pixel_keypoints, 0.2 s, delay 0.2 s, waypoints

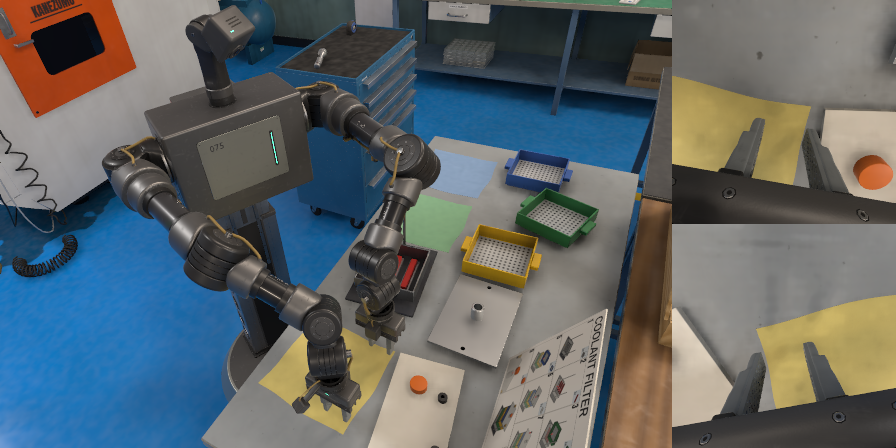R 3 415 1061, 9 76 65, -83 -30 47, 40. L 112 301 1184, 9 76 65, 83 30 -47, 40. Base. Camera 1041, -9 -76 -64

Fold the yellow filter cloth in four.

R497744520513795519491776518 L542645518554697516533682516 B500500499
